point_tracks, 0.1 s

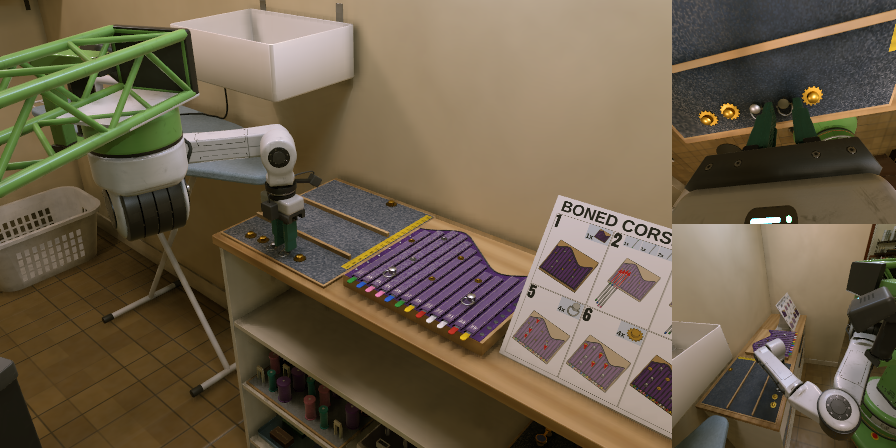R -116 42 1417, 3 88 48, 71 32 -63, 26. Base. Camera 752, -3 -88 -48
0: (280.6, 194.1, 1.359)
1: (277.9, 237.7, 1.432)
2: (291.0, 244.5, 1.403)
base: (0.000, 0.000, 0.000)

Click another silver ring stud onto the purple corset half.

0: (281.6, 198.3, 1.367)
1: (278.8, 241.5, 1.439)
2: (291.9, 248.3, 1.410)
